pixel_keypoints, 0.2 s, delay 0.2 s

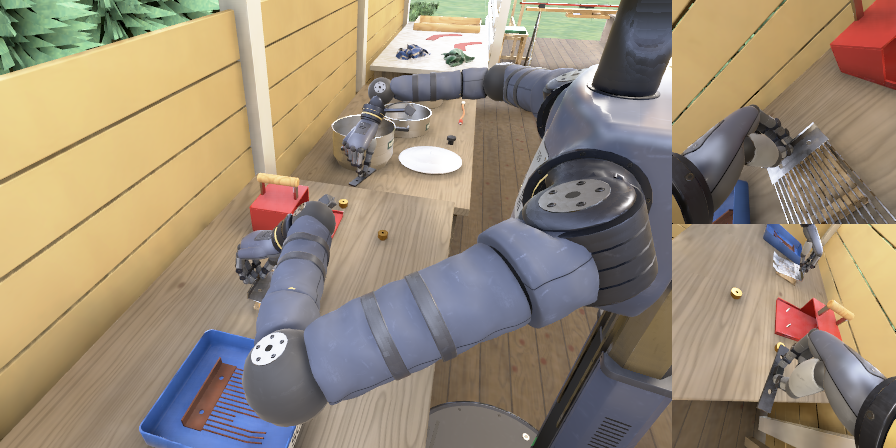R 75 -150 1169, 1 82 57, -59 46 -66, 4, tips 15 33 124, 16 59 126, 7 45 63, -10 43 56, -22 42 51. L -155 99 854, -16 77 62, 89 38 -24, 0, tips 16 -43 124, 22 -56 125, 4 -54 125, -13 -51 122, -28 -52 109. Base. Camera 628, 0 -82 -57

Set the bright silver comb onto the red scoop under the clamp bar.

R527360500527418498524421502t502513496i502489496m500499501r500500500l501500500 L429468480431542482423536482t504468483i498517492m501509495r501505498l500500500 B500500500
